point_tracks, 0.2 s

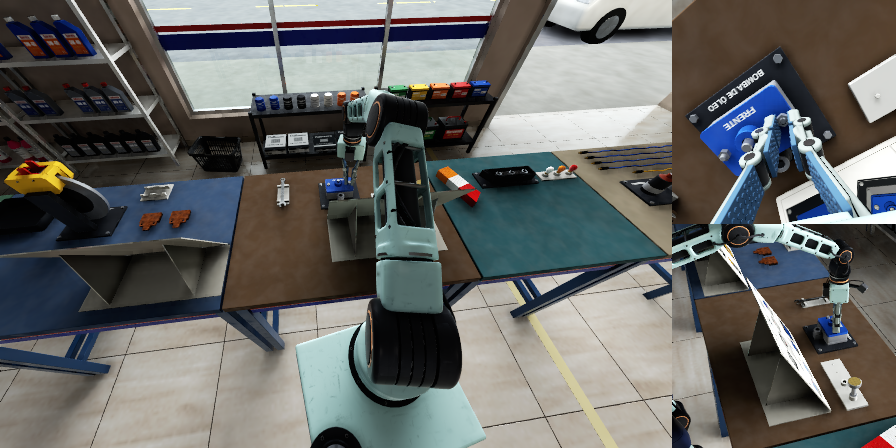R 56 -182 957, 0 61 79, 98 16 -12, 12. Camera 726, 0 -61 -79
0: (350.2, 153.9, 0.863)
1: (344.7, 178.1, 0.959)
2: (352.4, 179.2, 0.956)

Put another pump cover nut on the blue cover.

0: (350.1, 154.7, 0.866)
1: (346.5, 178.2, 0.965)
2: (350.2, 180.4, 0.957)
